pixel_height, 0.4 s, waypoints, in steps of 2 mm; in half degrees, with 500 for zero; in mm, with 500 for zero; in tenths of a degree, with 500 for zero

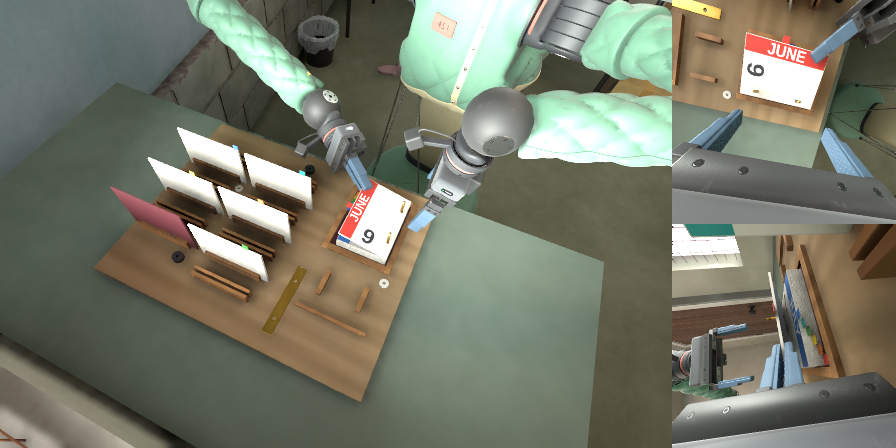R 75 625 484, 44 18 -88, -21 97 9, 4. L 175 551 399, -22 97 10, 41 0 91, 110. Base. Camera 1530, 2 85 53, 100 -2 0

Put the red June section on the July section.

R363183453500500500512 L425198489500500500500
